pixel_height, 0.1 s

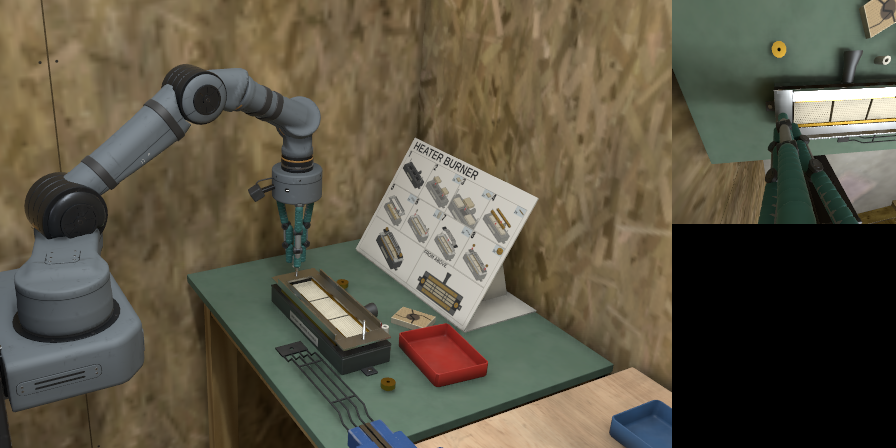R -58 728 1477, 0 100 0, 94 0 -34, 14. Base. Camera 826, 1 40 92, 100 -3 0

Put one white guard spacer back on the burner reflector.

R295262087500500500486
